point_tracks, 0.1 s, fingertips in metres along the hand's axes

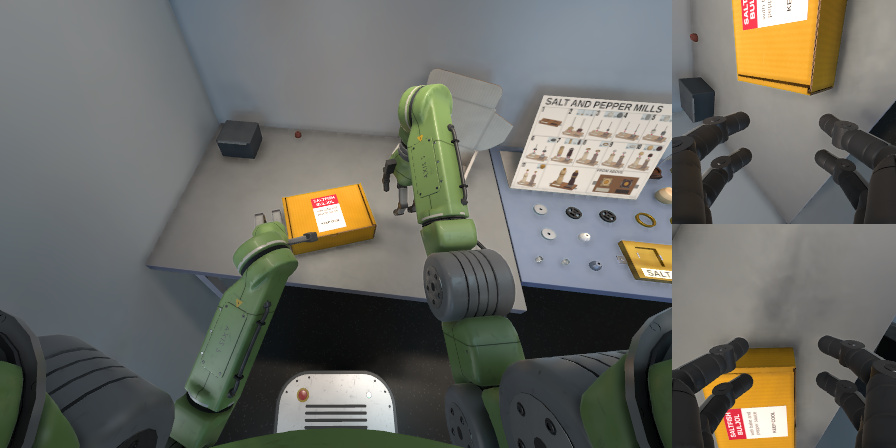R 158 -67 716, 0 54 84, 23 82 -53, 60, tips 19 -38 147, 18 38 147, -18 38 147, -18 -38 146. L -145 32 670, -16 -10 98, 19 97 13, 59, tips 18 38 147, 18 -38 146, -18 -38 146, -18 38 146. Base. Head 0 57. Camera 725, 0 -54 -84
0: (408.0, 162.1, 0.615)
1: (392.3, 184.6, 0.737)
2: (403.2, 209.0, 0.695)
3 thumb: (0.019, -0.038, 0.147)
4 index: (0.018, 0.038, 0.147)
5 middle: (-0.018, 0.038, 0.147)
6 ring: (-0.018, -0.038, 0.146)
10: (270.6, 245.5, 0.553)
11: (277.4, 252.5, 0.676)
12: (270.1, 220.0, 0.665)
13 thumb: (0.018, 0.038, 0.147)
14 index: (0.018, -0.038, 0.146)
15 middle: (-0.018, -0.038, 0.146)
16 ring: (-0.018, 0.038, 0.146)
base: (0.000, 0.000, 0.000)
head: (-0.002, 0.994)

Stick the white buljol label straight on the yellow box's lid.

done
